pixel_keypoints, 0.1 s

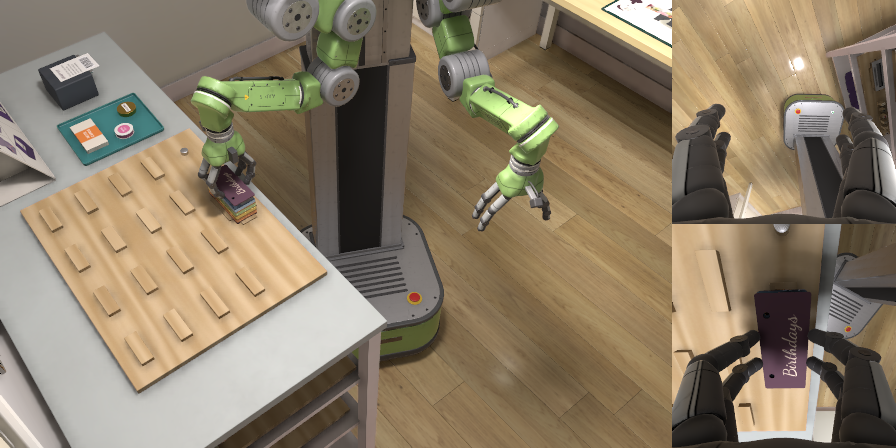R -249 -98 1664, 2 65 76, 79 -47 39, 53, tips 18 -34 147, 18 35 147, -18 35 147, -18 -34 147. L 387 -21 1569, 2 65 76, -98 16 -11, 126, tips 18 74 147, 18 -74 147, -18 -74 147, -18 74 147. Base. Camera 1285, -2 -65 -76

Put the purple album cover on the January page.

R386382502383447504404430500t500502500i500497500m500497500r500502500 L683428500 B500500500
